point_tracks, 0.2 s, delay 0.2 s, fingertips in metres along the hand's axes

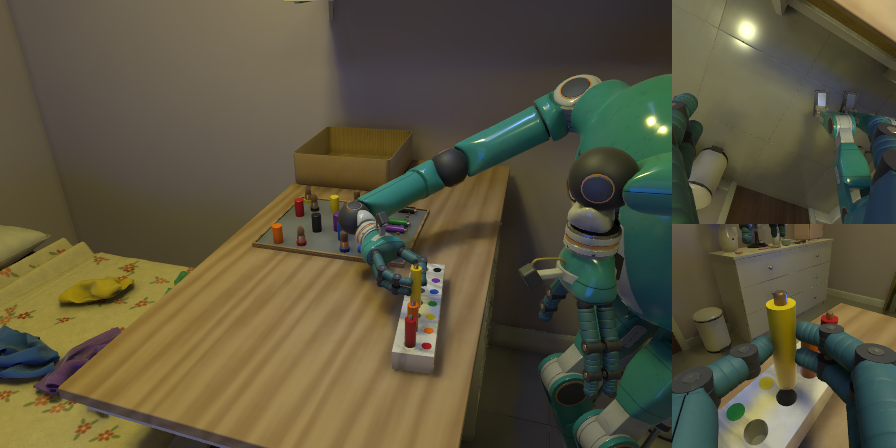R 143 108 958, 44 51 -74, -90 23 -37, 14, tips 0 -16 145, 12 15 146, -12 15 146. L 310 160 683, 4 90 44, -8 -43 90, 126, tips 0 75 145, 12 -74 147, -12 -74 147. Camera 1411, -4 -90 -44
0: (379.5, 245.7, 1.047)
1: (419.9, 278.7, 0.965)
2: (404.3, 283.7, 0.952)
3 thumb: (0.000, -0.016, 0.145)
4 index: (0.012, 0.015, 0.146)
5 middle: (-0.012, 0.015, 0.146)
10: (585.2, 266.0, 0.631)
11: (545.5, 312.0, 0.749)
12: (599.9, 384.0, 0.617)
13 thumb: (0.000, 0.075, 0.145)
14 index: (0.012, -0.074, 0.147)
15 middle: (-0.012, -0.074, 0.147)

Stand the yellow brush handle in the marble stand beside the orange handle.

0: (379.8, 256.4, 1.058)
1: (416.4, 291.5, 0.974)
2: (407.4, 294.5, 0.966)
3 thumb: (0.000, -0.003, 0.140)
4 index: (0.012, 0.003, 0.142)
5 middle: (-0.012, 0.004, 0.142)
10: (585.1, 266.0, 0.631)
11: (545.5, 311.9, 0.749)
12: (599.8, 383.9, 0.617)
